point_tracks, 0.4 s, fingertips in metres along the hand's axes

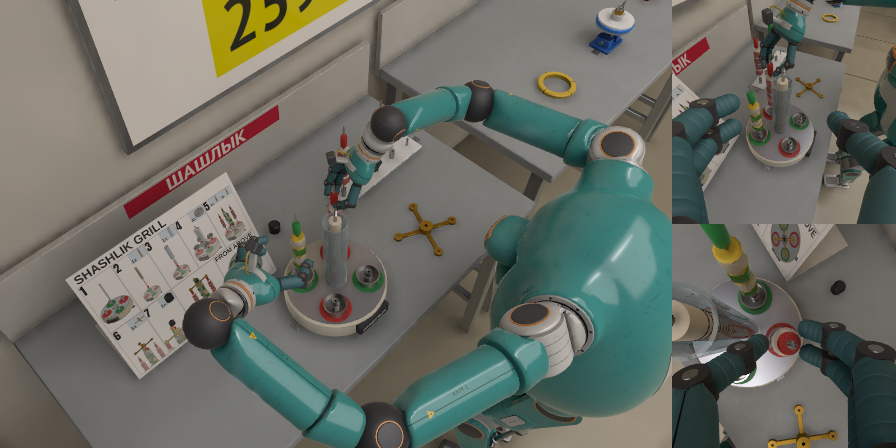R -1 -59 1361, -45 60 67, -27 -80 53, 24, tips 0 -21 145, 12 19 147, -12 21 146. L -92 56 1061, 38 -36 85, 90 34 -26, 73, tips 0 45 146, 12 -44 147, -12 -44 147. Base. Camera 1334, 0 -60 -80
0: (360.1, 161.1, 1.282)
1: (337.3, 204.4, 1.350)
2: (332.0, 189.1, 1.373)
3 thumb: (0.000, -0.021, 0.145)
4 index: (0.012, 0.019, 0.147)
5 middle: (-0.012, 0.021, 0.146)
10: (247.9, 286.3, 0.958)
11: (305.9, 264.7, 1.049)
12: (259.1, 246.0, 1.072)
13 thumb: (0.000, 0.045, 0.146)
14 index: (0.012, -0.044, 0.147)
15 middle: (-0.012, -0.044, 0.147)
base: (0.000, 0.000, 0.000)

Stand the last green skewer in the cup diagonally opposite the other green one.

0: (363.1, 157.2, 1.273)
1: (340.7, 202.8, 1.339)
2: (334.0, 183.8, 1.368)
3 thumb: (0.000, -0.029, 0.145)
4 index: (0.012, 0.028, 0.147)
5 middle: (-0.012, 0.028, 0.146)
10: (247.9, 286.2, 0.958)
11: (306.0, 264.8, 1.049)
12: (259.0, 245.9, 1.072)
13 thumb: (0.000, 0.046, 0.146)
14 index: (0.012, -0.045, 0.147)
15 middle: (-0.012, -0.045, 0.147)
